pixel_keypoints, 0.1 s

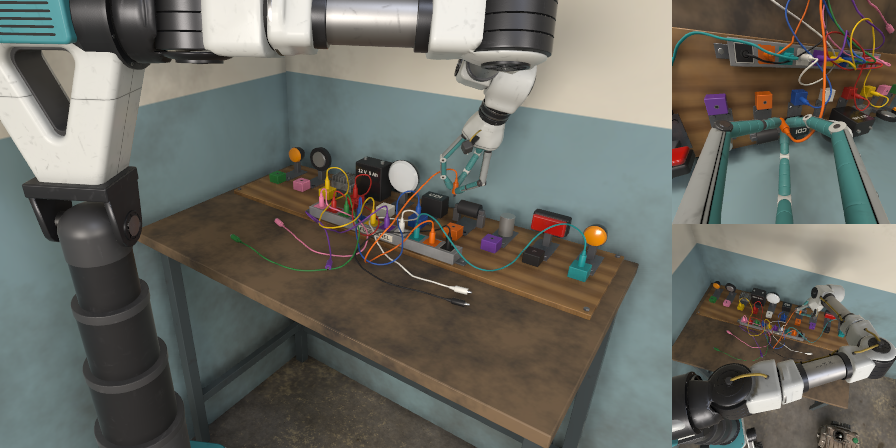R 272 -86 1181, -18 63 76, -37 -76 54, 7, tips 0 -11 197, 8 4 198, -8 6 198. Base. Camera 608, -1 -89 -46

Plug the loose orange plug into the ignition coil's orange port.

R639399508625467504614444513t500522491i472484485m530482484 B500500500
